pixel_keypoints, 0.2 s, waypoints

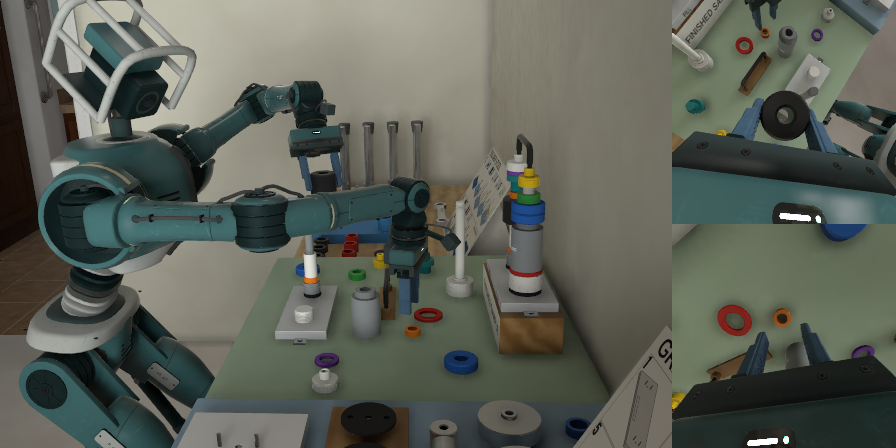R 139 147 1300, 4 95 29, -34 29 -89, 46. L -27 -88 1475, 19 95 -25, -96 13 -25, 55. Base. Camera 596, -5 -95 -29

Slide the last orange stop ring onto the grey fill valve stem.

R572528500578608500569628500 L476360499470438500499433498 B500500500
